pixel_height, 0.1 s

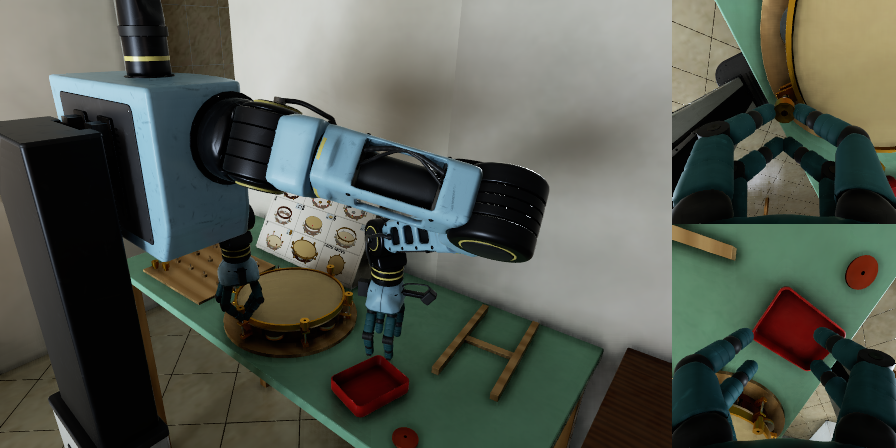R 92 538 717, 0 100 0, -33 0 -94, 56, tips 19 -36 131, 19 36 131, -19 35 131, -19 -36 131. L -209 556 840, 0 100 -1, 91 0 40, 13, tips 19 15 130, 19 -15 130, -19 -6 128, -19 5 128. Base. Camera 651, 0 38 92, 100 0 0

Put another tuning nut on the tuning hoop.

R383338112500500500499t500500500i500500500m500500500r500500500 L242314086500500500487t499488495i501521490m500514492r500486492 B500500500
